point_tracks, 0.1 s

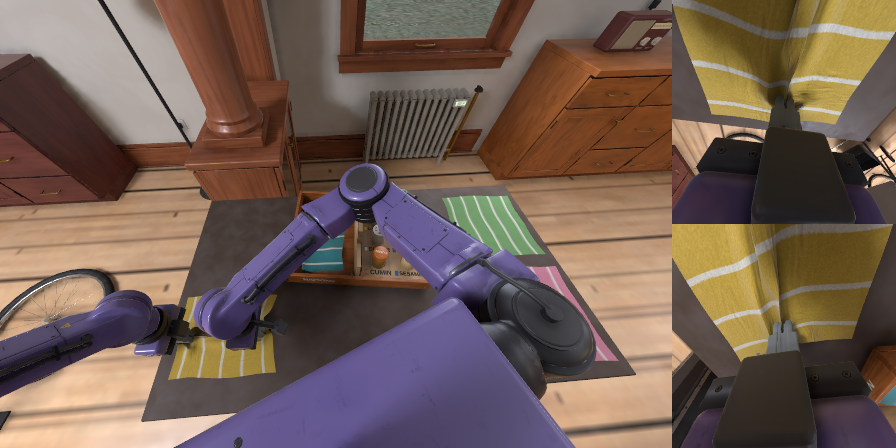R -199 275 570, 0 57 82, -5 -82 57, 2. L -377 284 564, 0 57 82, 5 82 -57, 2. Base. Head -25 55. Camera 639, 0 -57 -82
0: (240.5, 321.2, 0.472)
1: (256.0, 336.0, 0.564)
2: (257.3, 326.5, 0.577)
10: (153.9, 326.6, 0.466)
11: (184.0, 340.8, 0.558)
12: (186.9, 331.1, 0.570)
base: (0.000, 0.000, 0.000)
head: (-0.437, 0.960)

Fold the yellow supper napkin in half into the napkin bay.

0: (237.4, 319.7, 0.458)
1: (254.0, 335.2, 0.550)
2: (255.3, 324.9, 0.563)
10: (148.5, 324.9, 0.452)
11: (180.0, 340.0, 0.544)
12: (183.3, 329.7, 0.557)
head: (-0.437, 0.959)
